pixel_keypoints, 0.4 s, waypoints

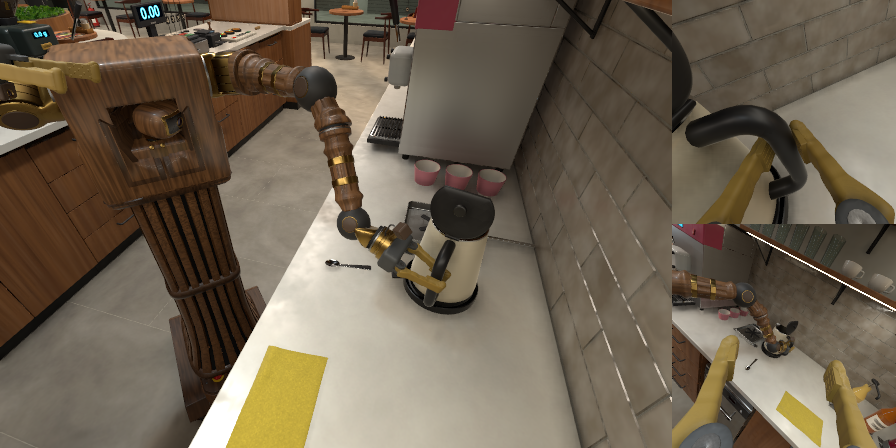R -380 -216 484, 96 5 26, 20 49 -85, 100. L 208 112 668, 82 54 -20, -53 56 -64, 15. Camera 659, 1 -77 -64

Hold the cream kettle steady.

R142256500 L554519478603574488607563470
